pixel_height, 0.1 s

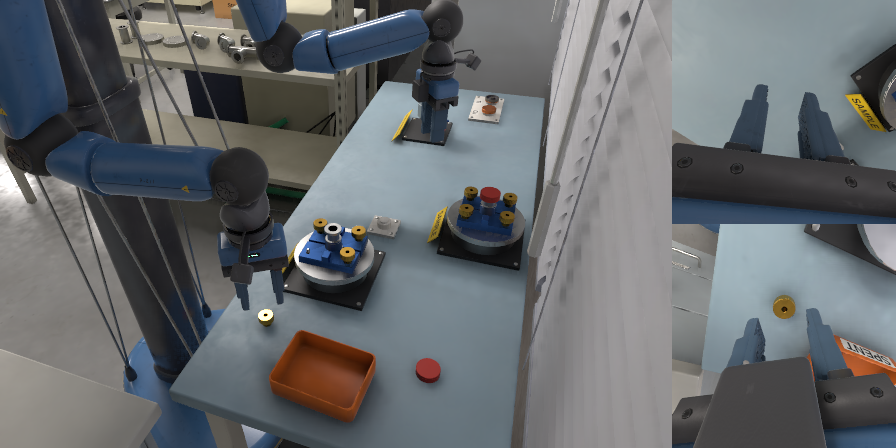R -137 578 552, 0 100 0, 98 0 20, 42. L 185 514 953, 0 100 0, 32 0 -95, 31. Base. Camera 643, -2 62 78, 100 4 0

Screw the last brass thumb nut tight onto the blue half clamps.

R261296063 L432130130500500500500 B500500500
